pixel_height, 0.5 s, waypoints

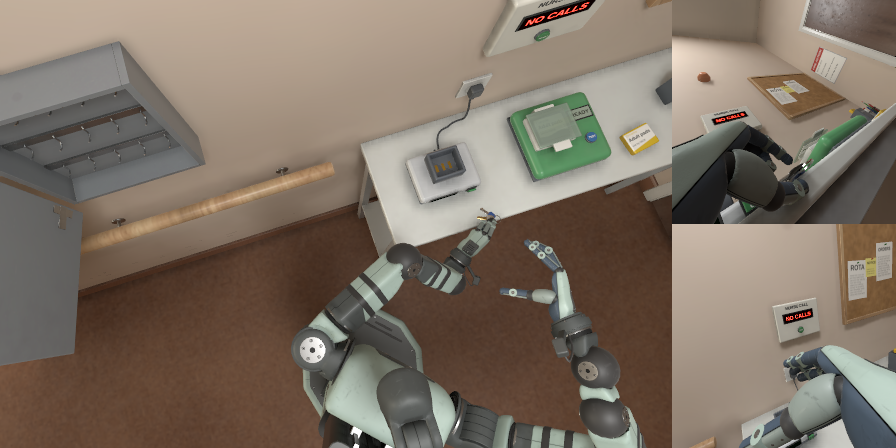R 326 814 75, -75 45 48, 47 -15 87, 81, tips 13 -10 103, 18 89 104, 3 90 105, -11 90 102. L 440 1274 244, 57 38 73, -24 92 -30, 12, tips 12 -22 104, 13 -57 105, 5 -37 63, -8 -34 55. Camera 1281, -1 98 19, 100 1 0

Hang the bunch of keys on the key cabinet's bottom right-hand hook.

R516267468500500500500 L489222008500500499501t500500500i499499500m500500500r500500500
